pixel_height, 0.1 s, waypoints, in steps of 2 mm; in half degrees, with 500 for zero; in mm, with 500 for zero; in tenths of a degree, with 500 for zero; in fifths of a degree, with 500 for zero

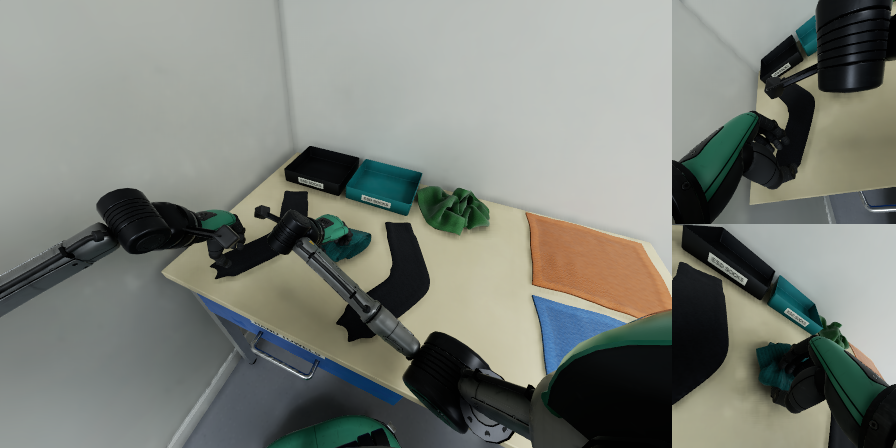R -9 491 414, 10 98 14, 57 -17 81, 30, tips 15 24 124, 21 69 125, 4 69 125, -13 70 122, -28 72 109. L -206 405 313, -1 100 2, -18 2 -98, 30, tips 15 -24 124, 21 -70 125, 4 -69 125, -12 -70 121, -28 -72 109. Base. Head -15 40. Camera 1331, 2 71 71, 100 -2 0

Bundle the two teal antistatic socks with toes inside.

R327240427500500500522t500486500i500514500m500514500r500512500l500512500 L231252463500501499499t499500500m500500500r500500500l500500500 B500500500
